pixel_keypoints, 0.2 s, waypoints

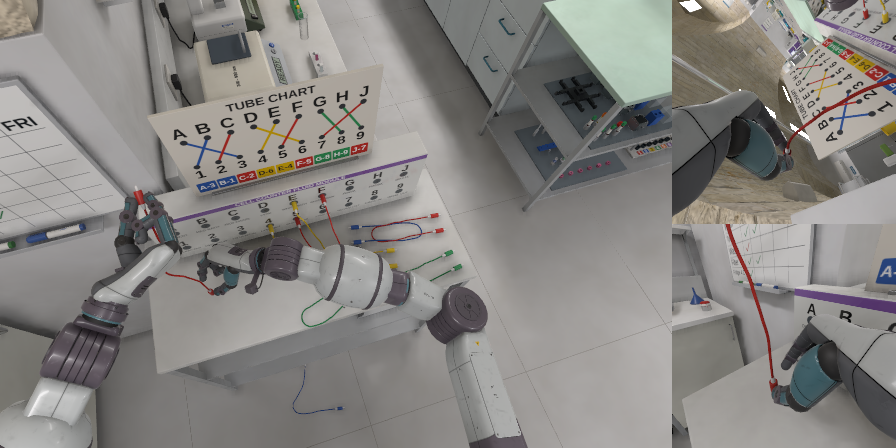R -326 154 1039, -51 64 57, -73 -67 10, 17, tips 21 32 153, 23 84 155, 9 55 93. L -336 -33 684, -30 -92 27, -95 29 -8, 0, tips 21 -43 153, 24 -72 156, 9 -55 81. Base. Camera 2002, 0 -44 -90

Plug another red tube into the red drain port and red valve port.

R397540510387591503380581505t500501500i500500500m500500499 L318568500t501493498i501508498m500499500 B500500500
